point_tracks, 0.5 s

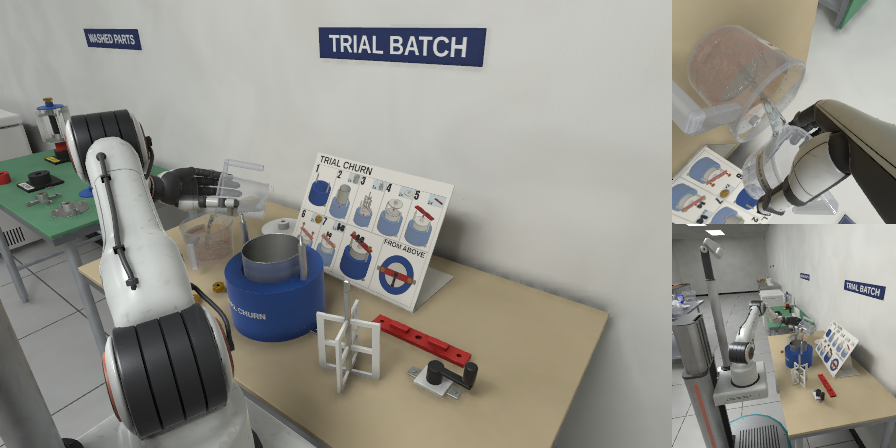R -280 -63 1225, 98 7 17, -16 -13 98, 105, tips 22 1 179, 30 125 178, 6 129 179, -18 122 173, -39 124 155. Base. Camera 641, -3 -90 -44
0: (185.4, 196.0, 1.204)
1: (230.0, 201.6, 1.164)
2: (232.8, 198.0, 1.286)
3: (0.022, 0.001, 0.179)
4: (0.030, 0.125, 0.178)
5: (0.006, 0.129, 0.179)
6: (-0.018, 0.122, 0.173)
7: (-0.039, 0.124, 0.155)
base: (0.000, 0.000, 0.000)

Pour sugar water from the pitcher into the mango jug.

0: (184.3, 198.4, 1.207)
1: (228.5, 201.0, 1.170)
2: (232.0, 197.8, 1.278)
3: (0.020, 0.020, 0.181)
4: (0.029, 0.104, 0.177)
5: (0.006, 0.117, 0.177)
6: (-0.017, 0.117, 0.172)
